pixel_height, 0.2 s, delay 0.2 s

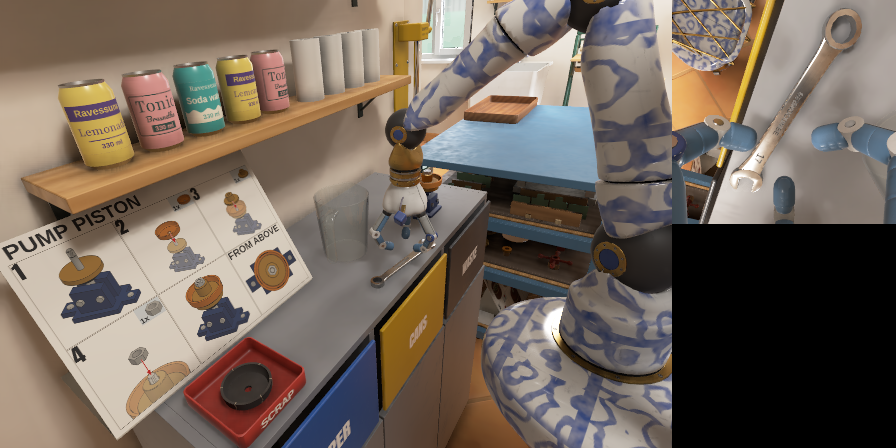R 109 445 701, -1 100 1, -72 -1 70, 47, tips 0 -31 133, 27 16 133, -27 16 132. Base. Camera 485, -4 48 88, 100 8 0

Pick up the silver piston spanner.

R404258008500500500499t500500500i499500500m500500500 B500500500
